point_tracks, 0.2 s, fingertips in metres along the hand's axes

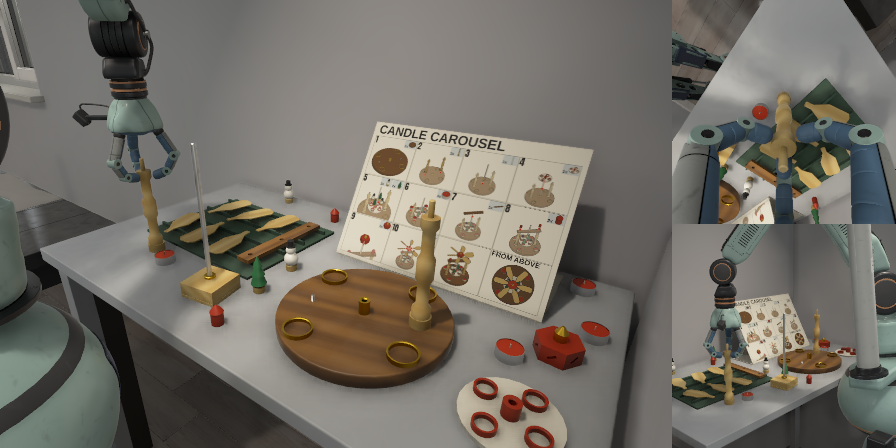R -365 -87 808, -1 92 40, 40 -36 84, 29, tips 0 -22 133, 20 12 133, -20 12 133. Base. Camera 399, 1 -92 -40
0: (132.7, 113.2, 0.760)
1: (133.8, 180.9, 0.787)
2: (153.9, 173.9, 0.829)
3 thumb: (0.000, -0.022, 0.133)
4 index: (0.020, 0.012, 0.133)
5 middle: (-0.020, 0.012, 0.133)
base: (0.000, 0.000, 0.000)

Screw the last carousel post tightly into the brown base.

0: (132.8, 113.1, 0.760)
1: (135.2, 180.3, 0.790)
2: (152.7, 174.2, 0.826)
3 thumb: (0.000, -0.020, 0.131)
4 index: (0.015, 0.008, 0.131)
5 middle: (-0.015, 0.008, 0.131)
